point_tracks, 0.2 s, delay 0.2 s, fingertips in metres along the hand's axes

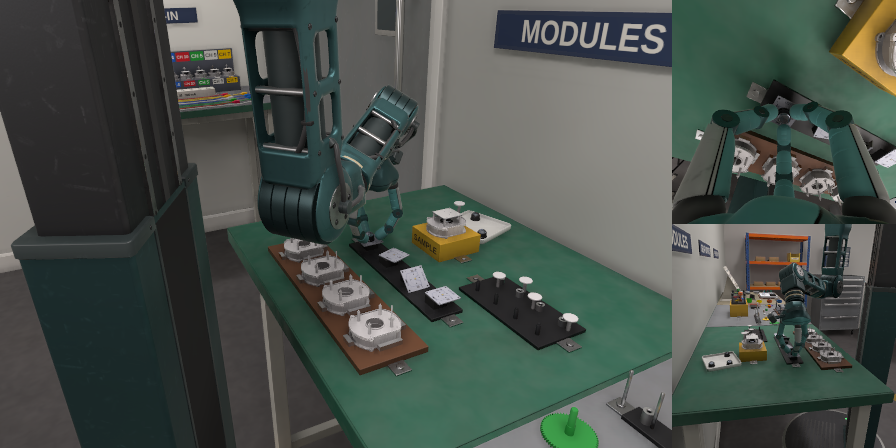R 62 15 903, 2 91 41, 41 37 -83, 19, tips 0 -17 151, 15 9 152, -16 9 151. Base. Camera 429, -2 -91 -42
0: (369.0, 168.4, 0.854)
1: (363.7, 227.0, 0.920)
2: (373.7, 235.1, 0.887)
3 thumb: (0.000, -0.017, 0.151)
4 index: (0.015, 0.009, 0.152)
5 middle: (-0.016, 0.009, 0.151)
base: (0.000, 0.000, 0.000)

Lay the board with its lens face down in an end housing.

0: (369.0, 158.0, 0.846)
1: (363.3, 217.4, 0.913)
2: (374.3, 226.0, 0.878)
3 thumb: (0.000, -0.019, 0.152)
4 index: (0.017, 0.010, 0.152)
5 middle: (-0.018, 0.010, 0.152)
